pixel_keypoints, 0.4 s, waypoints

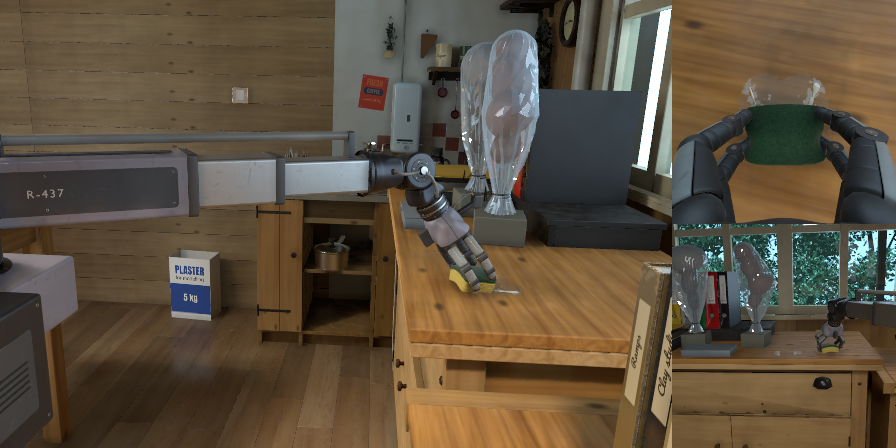R 274 96 1116, 54 79 29, 17 23 -96, 69, tips 18 -43 146, 18 42 146, -18 42 147, -18 -42 147. Camera 376, 2 -97 -23

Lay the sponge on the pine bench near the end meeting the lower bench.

R622496500644555498662574503t501501501i500500500m500492499r500505500
